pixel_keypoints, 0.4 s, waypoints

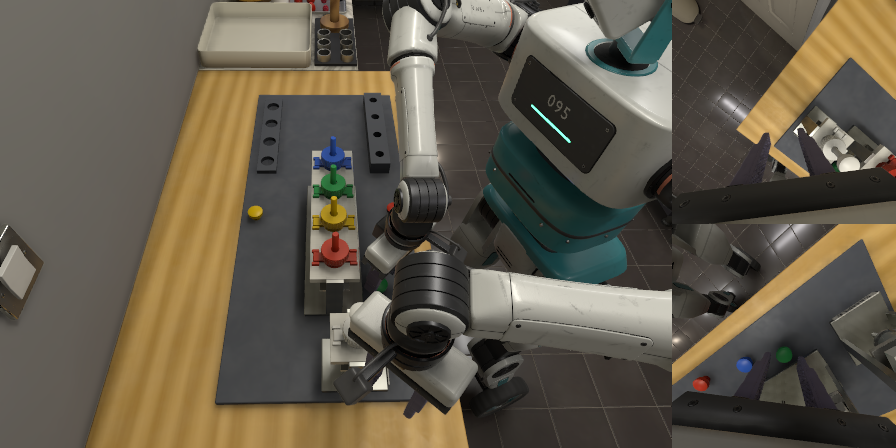R 86 101 831, -13 52 85, -69 57 -45, 48. L 75 218 569, -2 61 79, -76 -53 39, 50. Base. Camera 777, 2 -61 -79

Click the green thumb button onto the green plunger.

R557547531553573527530605528 L569697500
